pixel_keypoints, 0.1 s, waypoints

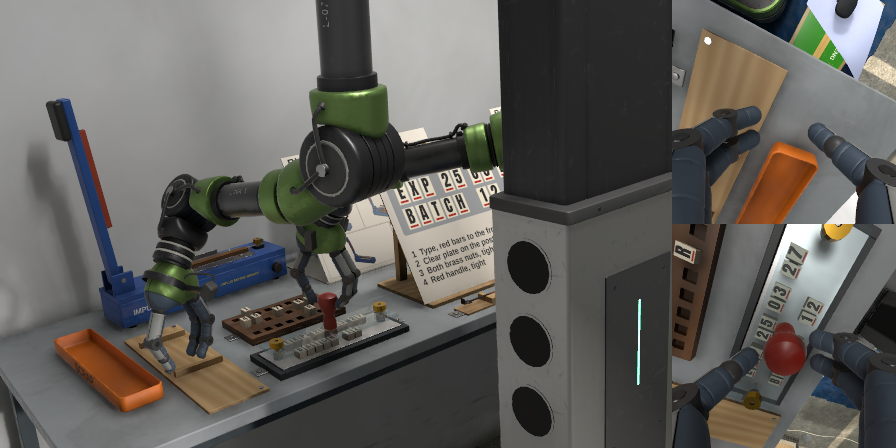R -16 129 1417, 9 96 28, 89 4 -45, 43, tips 0 -31 145, 12 29 146, -12 30 146. L -237 203 1238, 10 96 27, -57 28 -77, 40, tips 0 29 146, 12 -27 146, -12 -28 147. Base. Camera 605, -9 -96 -28

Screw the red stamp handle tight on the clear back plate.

R483510501473605501507609499t500500500i500500500m500500500 L335585500334705502360683499t500500500i500500500m500499499 B500500500
